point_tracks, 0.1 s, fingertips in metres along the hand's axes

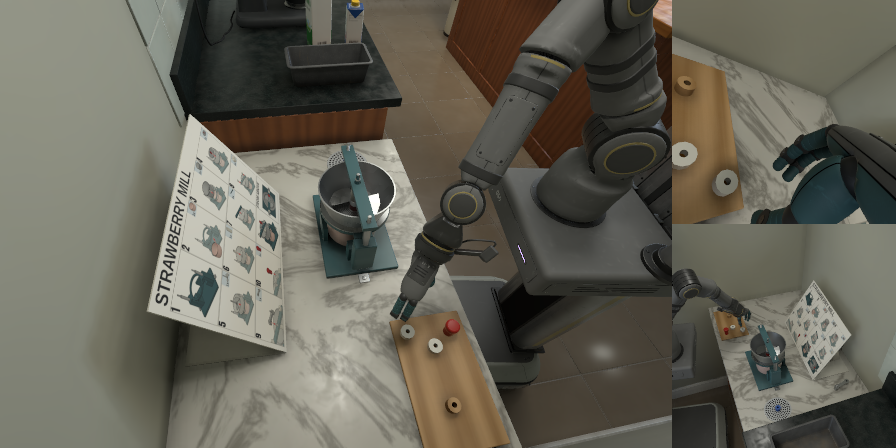R 136 147 601, -2 59 81, -64 61 -46, 38, tips 13 14 104, 20 65 105, 5 65 105. Base. Camera 666, 3 -60 -80
0: (423.3, 272.2, 0.504)
1: (416.1, 291.1, 0.615)
2: (399.4, 313.9, 0.588)
3 thumb: (0.013, 0.014, 0.104)
4 index: (0.020, 0.065, 0.105)
5 middle: (0.005, 0.065, 0.105)
base: (0.000, 0.000, 0.000)

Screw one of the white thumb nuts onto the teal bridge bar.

0: (424.5, 297.0, 0.525)
1: (416.2, 310.7, 0.636)
2: (401.9, 334.9, 0.607)
3 thumb: (0.013, 0.013, 0.104)
5 middle: (0.005, 0.064, 0.105)
